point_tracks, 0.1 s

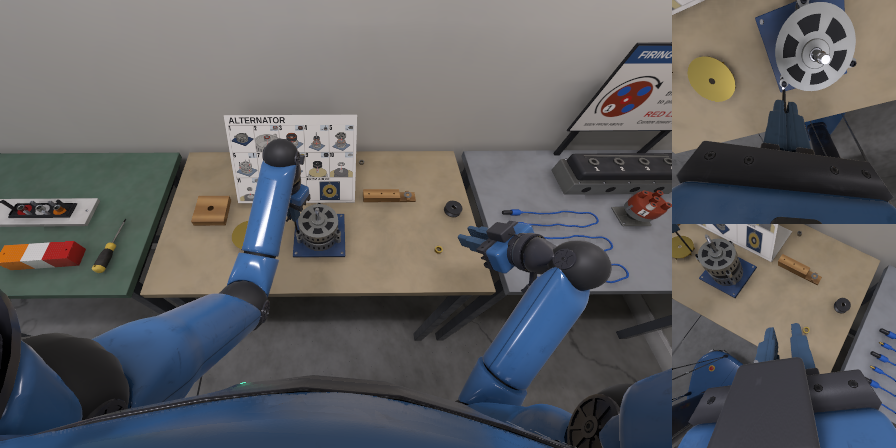R 296 28 671, -33 -15 93, 79 -59 18, 20. L -118 -26 844, 0 54 84, 89 39 -25, 4. Base. Camera 888, 0 -54 -84
0: (517.2, 248.4, 0.559)
1: (462.3, 241.2, 0.667)
2: (475.2, 230.3, 0.675)
10: (286.8, 185.9, 0.743)
11: (296.3, 215.2, 0.841)
12: (288.9, 211.9, 0.847)
base: (0.000, 0.000, 0.000)

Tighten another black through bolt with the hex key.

10: (287.6, 186.4, 0.750)
11: (296.4, 215.1, 0.848)
12: (290.2, 212.4, 0.853)
